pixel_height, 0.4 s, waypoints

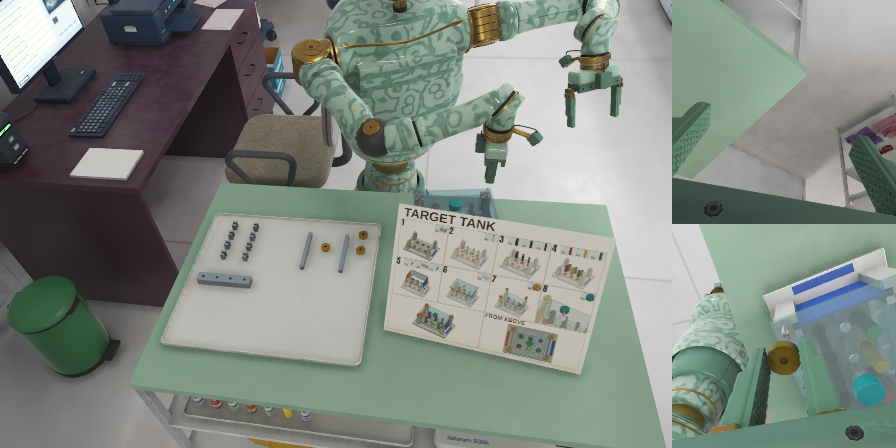R 312 901 984, 0 100 0, -19 0 -98, 24. L 574 824 1088, 10 92 -37, 96 0 28, 110. Base. Camera 1056, -6 73 68, 100 8 0

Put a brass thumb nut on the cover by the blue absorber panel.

R489178141500500500476 L592116232 B500500500
